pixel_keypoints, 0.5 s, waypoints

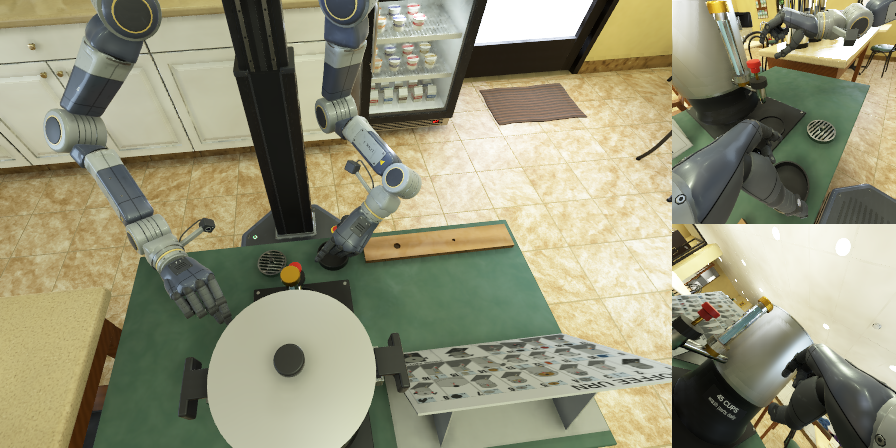R -208 173 647, 48 87 11, 52 -18 -84, 27, tips 15 18 124, 15 76 125, 6 43 74, -10 40 66, -22 39 60. L -16 44 867, -44 31 84, 48 -71 51, 67, tips 15 9 124, 15 -101 125, 6 -43 74, -10 -40 66, -21 -39 59. Base. Camera 807, -2 -59 -81

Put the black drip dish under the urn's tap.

R353555500384637497390639504t500500500i500500500m500500499r500500500l500501499 L525518547504516535491556535t500500500i500499500m500500500r500500500l499500499 B500500500
